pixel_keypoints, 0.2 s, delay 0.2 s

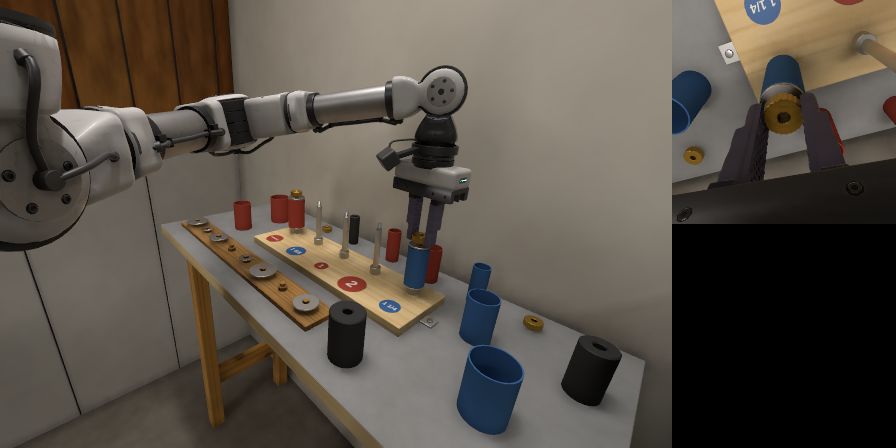R 145 19 524, -4 93 36, -61 -31 73, 26. Base. Camera 327, 4 -94 -35

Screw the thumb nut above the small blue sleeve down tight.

R593411499586527477580506521 B500500500
